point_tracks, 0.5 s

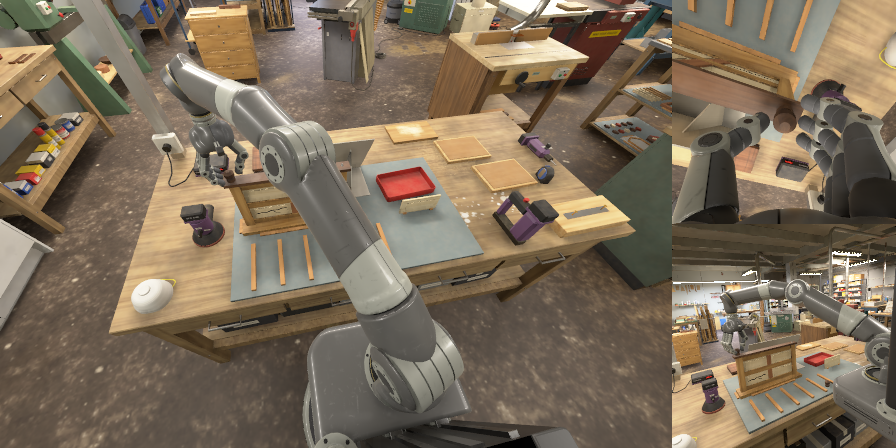R -346 -168 807, 0 60 80, -88 38 -28, 39, tips 0 -32 176, 30 30 178, 0 30 178, -30 30 178. Base. Head -11 53. Camera 847, 0 -60 -80
0: (212.5, 138.0, 0.711)
1: (236.1, 167.7, 0.815)
2: (217.7, 173.5, 0.799)
3: (0.000, -0.032, 0.176)
4: (0.030, 0.030, 0.178)
5: (0.000, 0.030, 0.178)
6: (-0.030, 0.030, 0.178)
base: (0.000, 0.000, 0.000)
head: (-0.190, 0.930)

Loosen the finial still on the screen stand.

0: (212.4, 138.6, 0.710)
1: (233.8, 174.2, 0.798)
2: (220.1, 168.1, 0.815)
